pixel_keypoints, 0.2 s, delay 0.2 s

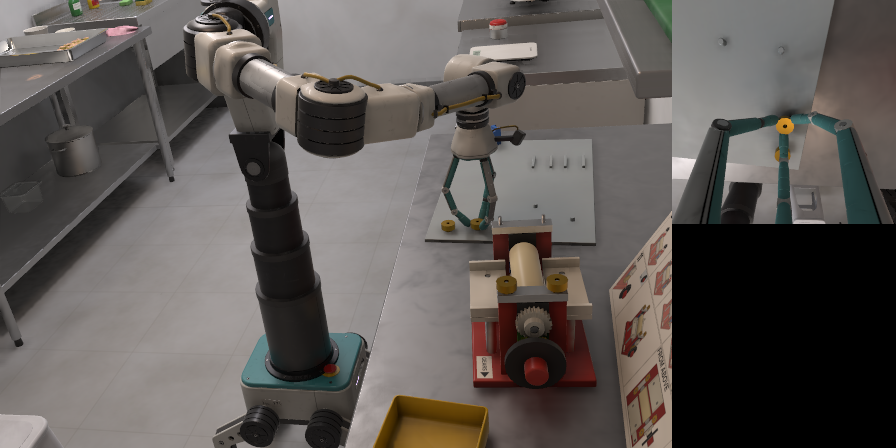R 279 -7 1449, 13 88 46, -62 44 -65, 21, tips 0 -16 199, 15 9 199, -15 9 199. Base. Camera 727, -13 -88 -46

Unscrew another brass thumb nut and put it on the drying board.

R637413500646488502633503499t500499500i501501500m499501500 B500500500
